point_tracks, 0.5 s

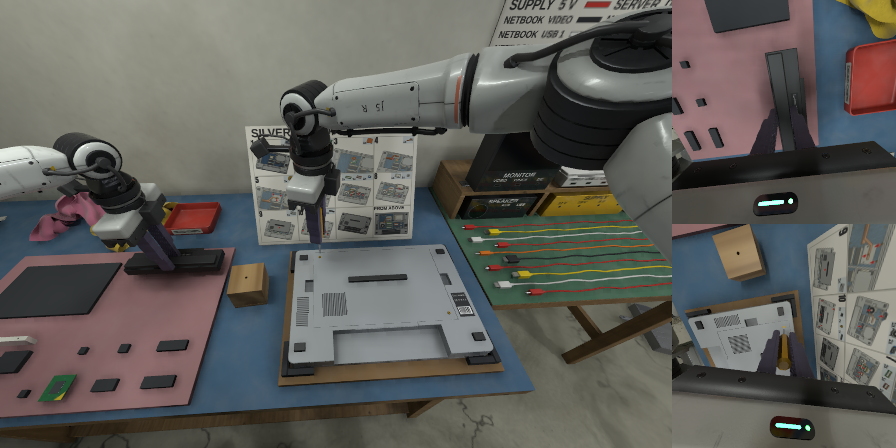R -39 21 527, 0 71 71, 25 -68 68, 17. L -378 80 557, 0 71 70, -6 -70 71, 24. Base. Head 0 45. Camera 1334, 0 -71 -71
0: (313.4, 187.4, 0.442)
1: (314.1, 238.8, 0.514)
2: (319.4, 226.6, 0.539)
10: (139.2, 220.3, 0.472)
11: (172.9, 250.7, 0.572)
12: (164.7, 266.2, 0.541)
base: (0.000, 0.000, 0.000)
head: (-0.001, 0.785)

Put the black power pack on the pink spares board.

0: (313.5, 187.5, 0.441)
1: (315.5, 236.0, 0.520)
2: (318.3, 229.3, 0.533)
10: (145.1, 227.2, 0.486)
11: (175.1, 259.6, 0.578)
12: (171.5, 266.6, 0.564)
